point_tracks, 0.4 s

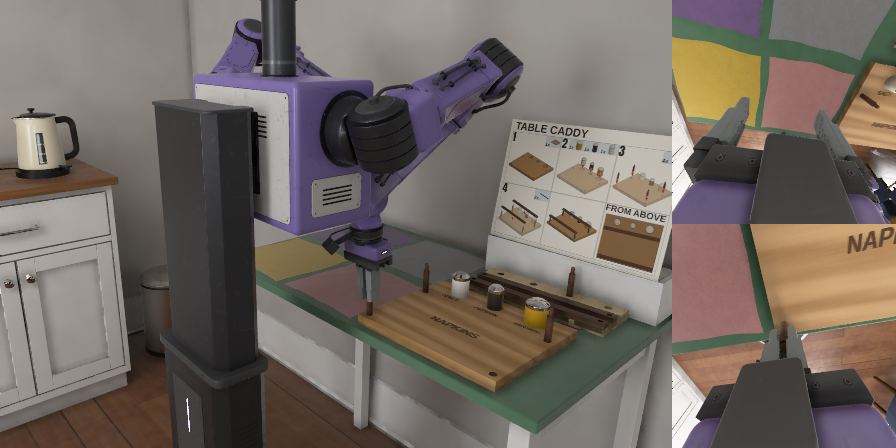R 71 147 1213, 6 94 34, 67 22 -71, 12. L 64 -79 1470, -1 96 29, 65 23 -72, 94. Base. Camera 567, 1 -96 -29
0: (366.1, 239.7, 1.172)
1: (363.1, 289.9, 1.224)
2: (373.8, 294.5, 1.201)
10: (361.1, 145.9, 1.435)
11: (375.7, 196.7, 1.429)
12: (345.3, 188.3, 1.511)
base: (0.000, 0.000, 0.000)

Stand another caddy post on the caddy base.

0: (366.1, 243.6, 1.174)
1: (365.0, 294.3, 1.223)
2: (371.7, 297.3, 1.208)
10: (361.1, 145.9, 1.435)
11: (375.8, 196.7, 1.429)
12: (345.3, 188.3, 1.511)
